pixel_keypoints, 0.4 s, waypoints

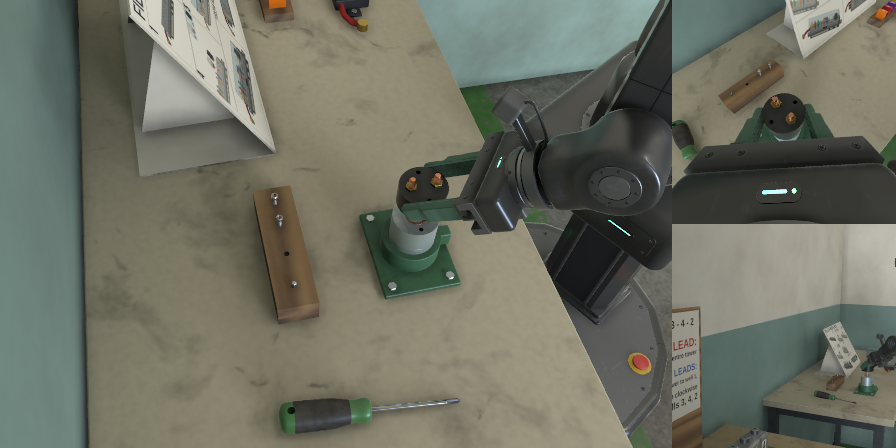R 103 -39 770, -73 7 68, 43 -73 53, 58. Camera 731, 4 -58 -82

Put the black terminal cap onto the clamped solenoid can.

R682435507577484511598424502
